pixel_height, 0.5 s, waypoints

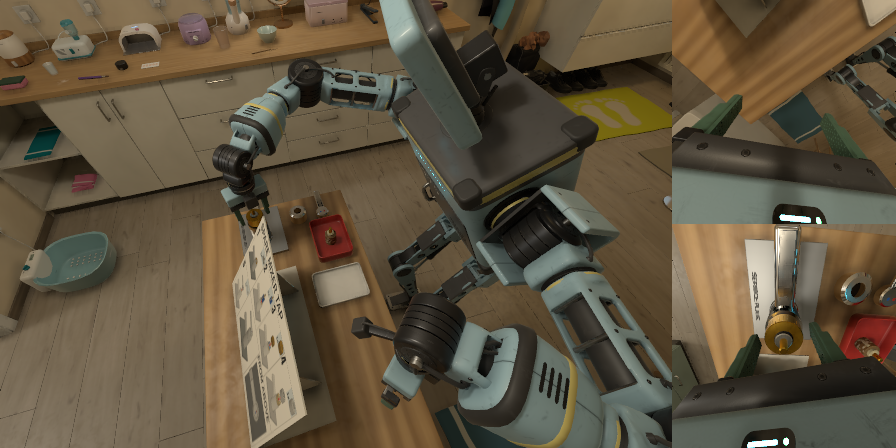R -261 694 563, 0 100 1, 84 0 55, 68. L 102 586 120, 0 100 0, 57 0 82, 110. Base. Camera 825, -2 80 60, 100 3 0

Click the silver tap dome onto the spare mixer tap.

R261197178500488500509 L404368239 B500500500
